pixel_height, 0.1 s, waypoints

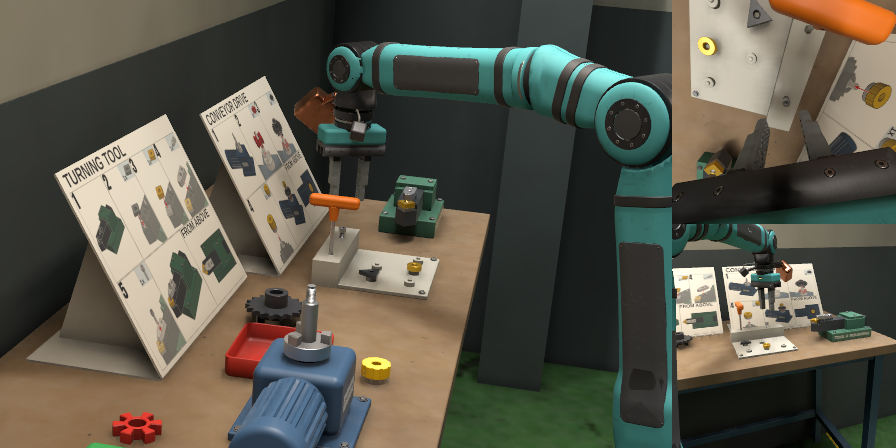R 57 518 1893, 0 100 2, -95 0 -32, 37. Camera 643, 2 29 96, 100 -7 0

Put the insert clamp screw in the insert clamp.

R344194123498499500500
